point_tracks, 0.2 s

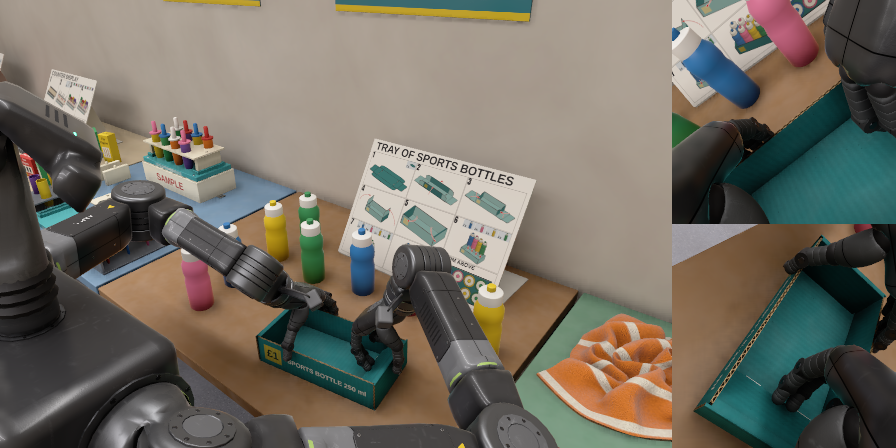R 82 247 913, 23 90 36, -82 -2 57, 40, tips 15 20 124, 24 74 125, 7 77 126, -10 40 66, -22 39 60. L -48 210 981, 4 88 47, -57 41 -71, 96, tips 16 23 117, 21 -118 117, 4 -116 120, -12 -115 117, -28 -108 99. Base. Camera 699, -4 -88 -48
0: (367.3, 305.6, 0.869)
1: (396.6, 366.2, 0.895)
2: (366.7, 360.2, 0.930)
3: (0.015, 0.020, 0.124)
4: (0.024, 0.074, 0.125)
5: (0.007, 0.077, 0.126)
6: (-0.010, 0.040, 0.066)
7: (-0.022, 0.039, 0.060)
10: (305.2, 281.7, 0.925)
11: (290.4, 352.0, 0.940)
12: (327.6, 317.5, 1.023)
13: (0.016, 0.023, 0.117)
14: (0.021, -0.118, 0.117)
15: (0.004, -0.116, 0.120)
16: (-0.012, -0.115, 0.117)
17: (-0.028, -0.108, 0.099)
base: (0.000, 0.000, 0.000)

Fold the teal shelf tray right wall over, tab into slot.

0: (370.1, 307.4, 0.869)
1: (397.8, 367.9, 0.897)
2: (369.5, 362.0, 0.929)
3: (0.015, 0.024, 0.124)
4: (0.024, 0.075, 0.125)
5: (0.007, 0.078, 0.125)
7: (-0.021, 0.039, 0.060)
10: (305.5, 282.9, 0.927)
11: (290.6, 353.1, 0.942)
12: (327.6, 318.6, 1.025)
13: (0.015, 0.025, 0.116)
14: (0.021, -0.120, 0.116)
15: (0.004, -0.118, 0.119)
16: (-0.012, -0.117, 0.116)
17: (-0.028, -0.111, 0.097)
